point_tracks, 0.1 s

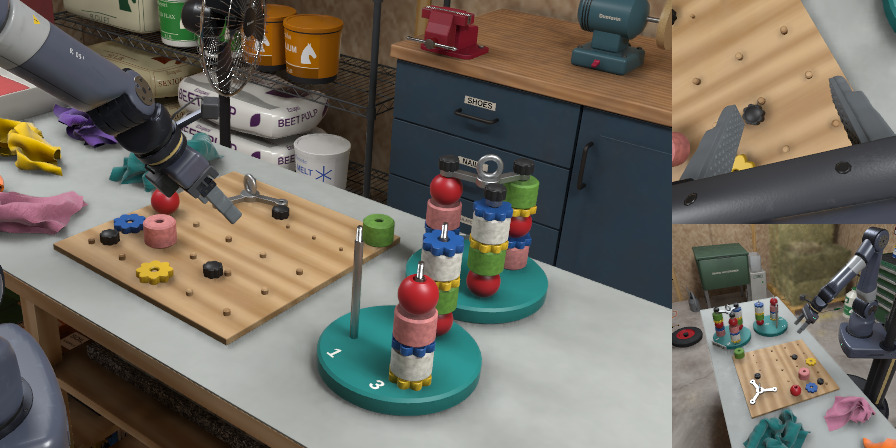R -171 -29 1249, 46 56 69, 60 37 -71, 71. Base. Camera 719, 4 -89 -45
0: (167.3, 151.3, 1.166)
1: (201.2, 191.8, 1.281)
2: (232.7, 214.1, 1.216)
base: (0.000, 0.000, 0.000)

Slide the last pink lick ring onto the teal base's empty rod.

0: (147.7, 153.5, 1.205)
1: (182.1, 192.6, 1.320)
2: (211.1, 214.9, 1.256)
